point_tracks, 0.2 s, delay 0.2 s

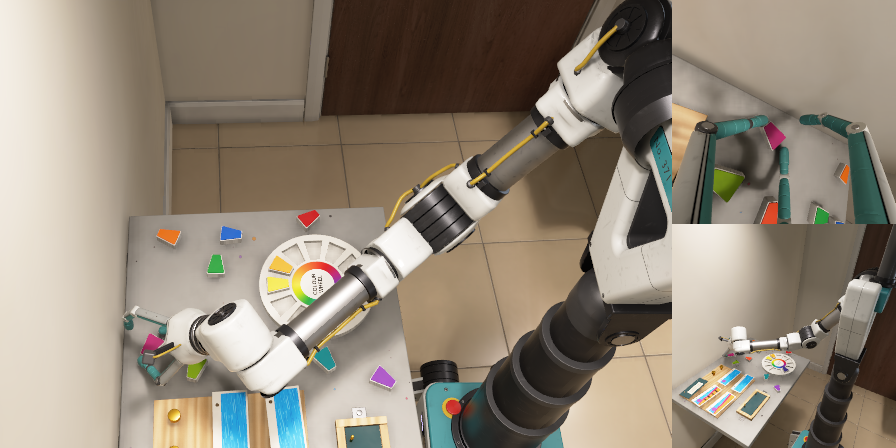R -322 194 1290, -63 14 77, 8 -97 24, 56, tips 0 -35 200, 30 17 199, -30 18 199. Base. Camera 1251, 9 -53 -84
0: (178.2, 335.7, 1.199)
1: (141.7, 360.4, 1.281)
2: (148.0, 315.4, 1.300)
3: (0.000, -0.035, 0.200)
4: (0.030, 0.017, 0.199)
5: (-0.030, 0.018, 0.199)
base: (0.000, 0.000, 0.000)

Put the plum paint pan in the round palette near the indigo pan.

0: (178.6, 337.8, 1.203)
1: (142.5, 359.3, 1.287)
2: (148.0, 320.4, 1.303)
3: (0.000, -0.028, 0.200)
4: (0.025, 0.015, 0.199)
5: (-0.026, 0.015, 0.199)
